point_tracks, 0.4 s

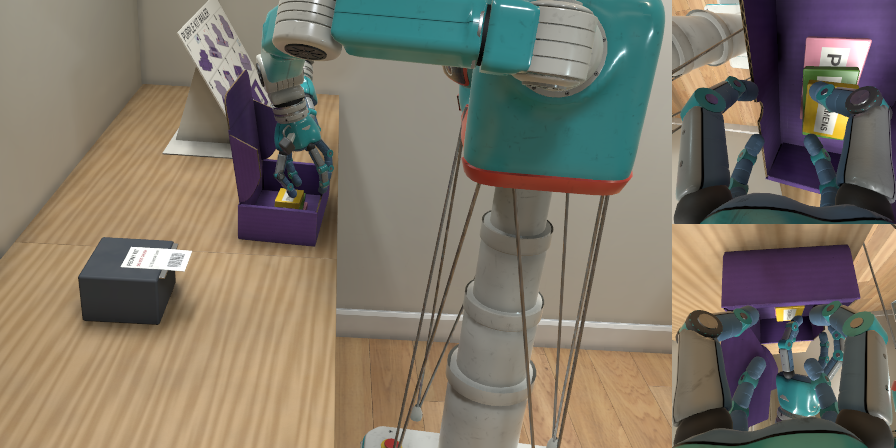R -84 -163 1488, -6 96 -29, 64 -18 -74, 62, tips 0 -37 123, 38 0 123, 0 38 123, -35 0 123. L -49 -74 1402, 22 89 41, -76 42 -49, 62, tips 0 38 123, 38 0 123, 0 -38 123, -38 0 123. Base. Camera 1433, 6 -89 -45
0: (296.2, 81.9, 1.522)
1: (278.7, 143.7, 1.518)
2: (304.4, 132.4, 1.457)
3: (0.000, -0.037, 0.123)
4: (0.038, 0.000, 0.123)
5: (0.000, 0.038, 0.123)
6: (-0.035, 0.000, 0.123)
10: (292.3, 120.1, 1.353)
11: (290.3, 191.2, 1.382)
12: (325.6, 173.6, 1.422)
13: (0.000, 0.038, 0.123)
14: (0.038, 0.000, 0.123)
15: (0.000, -0.038, 0.123)
16: (-0.038, 0.000, 0.123)
base: (0.000, 0.000, 0.000)

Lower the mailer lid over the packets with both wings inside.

0: (289.2, 84.6, 1.529)
1: (273.7, 146.9, 1.545)
2: (300.0, 141.0, 1.484)
3: (0.000, -0.038, 0.123)
5: (0.000, 0.039, 0.124)
6: (-0.039, 0.000, 0.123)
10: (294.0, 126.8, 1.357)
11: (290.3, 197.7, 1.385)
12: (326.4, 180.0, 1.427)
13: (0.000, 0.038, 0.124)
14: (0.037, 0.000, 0.125)
15: (0.000, -0.039, 0.125)
16: (-0.038, 0.000, 0.124)
